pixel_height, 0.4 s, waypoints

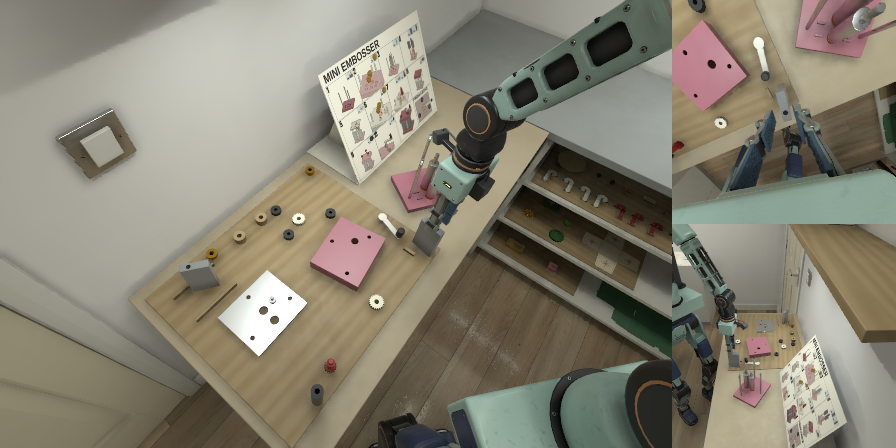R 246 609 422, 0 100 0, 76 0 65, 33. Base. Camera 743, 4 83 56, 100 -4 0

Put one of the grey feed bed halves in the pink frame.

R435227103500502500500 B500500500
